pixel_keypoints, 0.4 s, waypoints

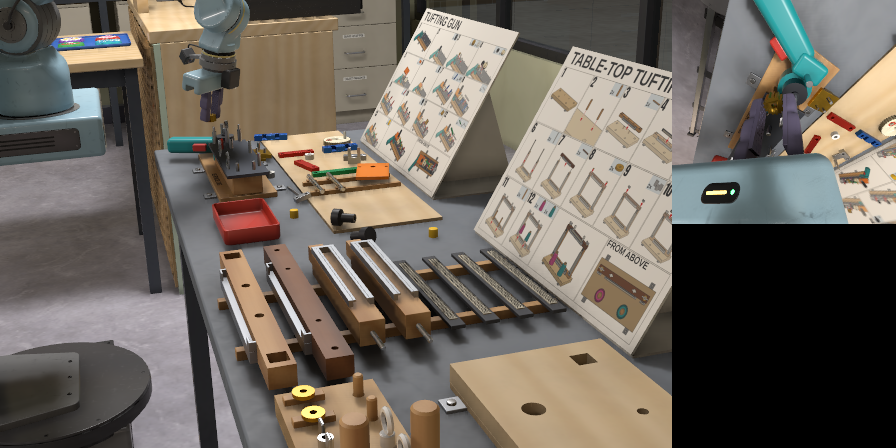R -235 -216 1736, -14 89 43, 52 -31 80, 20. Base. Camera 1218, -4 -94 -33

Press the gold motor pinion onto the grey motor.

R383248499372341501382335497
